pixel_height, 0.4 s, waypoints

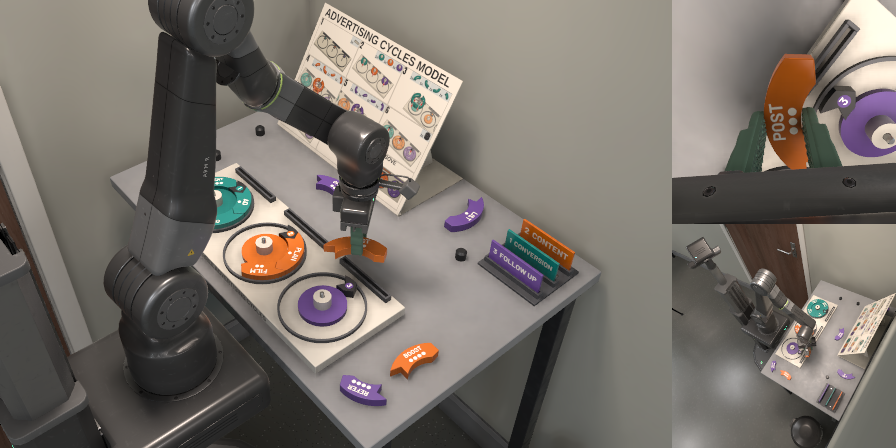R 38 946 972, 1 100 0, -20 0 -98, 30. Base. Camera 1040, 0 68 73, 100 0 0

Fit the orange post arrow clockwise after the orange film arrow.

R311235094501427500490 B500500500
